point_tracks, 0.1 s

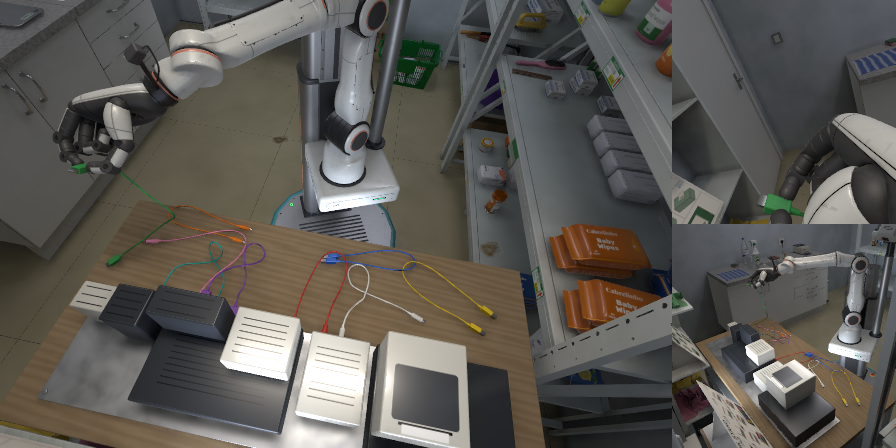R -459 -94 605, -30 95 2, -94 -30 15, 2, tips 25 50 155, 27 82 156, 9 64 89, -14 61 80, -31 59 72. Base. Camera 810, 5 -57 -82
0: (103.1, 108.7, 0.603)
1: (89.0, 173.3, 0.603)
2: (79.1, 170.0, 0.607)
3: (0.025, 0.050, 0.155)
4: (0.027, 0.082, 0.156)
5: (0.009, 0.064, 0.089)
6: (-0.014, 0.061, 0.080)
7: (-0.031, 0.059, 0.072)
base: (0.000, 0.000, 0.000)

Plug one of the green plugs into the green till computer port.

0: (97.4, 82.5, 0.565)
1: (83.3, 151.7, 0.566)
2: (73.6, 148.7, 0.569)
3: (0.028, 0.077, 0.139)
4: (0.031, 0.057, 0.140)
5: (0.009, 0.064, 0.088)
6: (-0.015, 0.061, 0.080)
7: (-0.030, 0.059, 0.073)
